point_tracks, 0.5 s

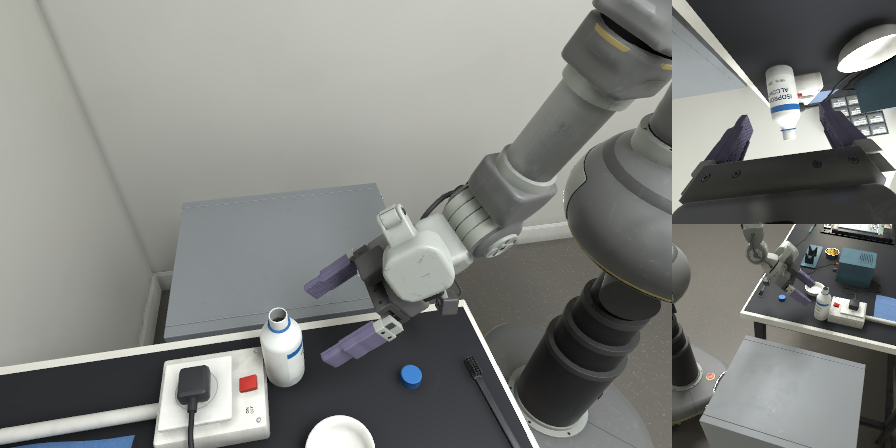R -13 120 530, -80 56 23, 24 65 -72, 94. Camera 542, 1 -75 -67
0: (404.6, 267.5, 0.502)
1: (315.2, 284.6, 0.571)
2: (335.9, 358.6, 0.489)

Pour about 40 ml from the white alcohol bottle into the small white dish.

0: (389.3, 278.1, 0.508)
1: (302.7, 293.9, 0.577)
2: (321.0, 368.5, 0.494)
